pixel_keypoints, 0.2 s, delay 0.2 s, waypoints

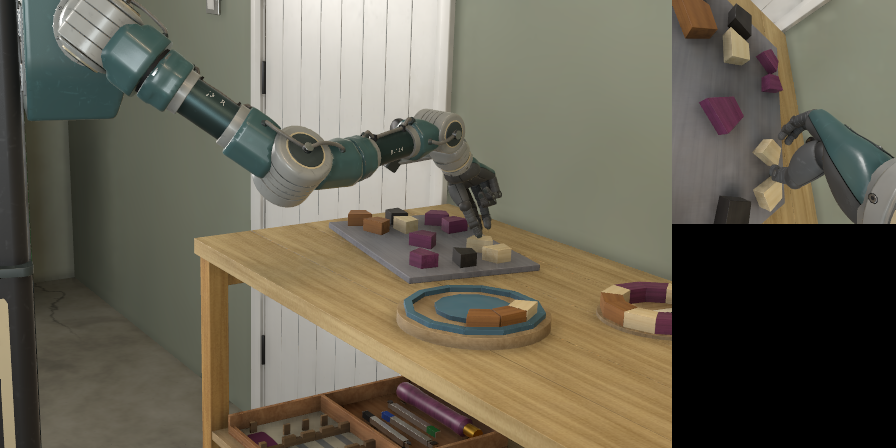R 258 4 2005, 36 92 12, 28 -23 93, 40, tips 15 19 124, 23 74 125, 7 74 125, -10 40 66, -22 39 59. Base. Camera 565, 2 -97 -25

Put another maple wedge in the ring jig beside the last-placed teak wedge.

R618421502639518504643508499t500506499i500498500m500497500r500500499l500500499 B500500500
